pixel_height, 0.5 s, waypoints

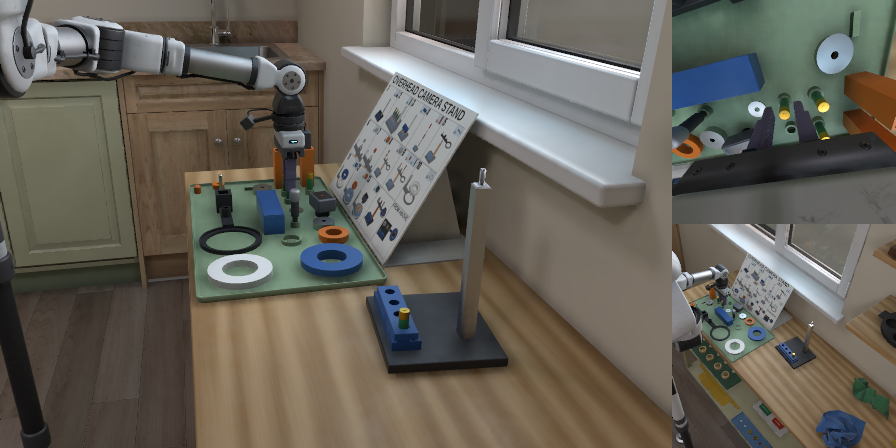R -95 442 1271, 0 100 0, -23 0 97, 28. Base. Camera 492, 0 39 92, 100 -1 0

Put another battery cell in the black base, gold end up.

R288184046500500500472 B500500500
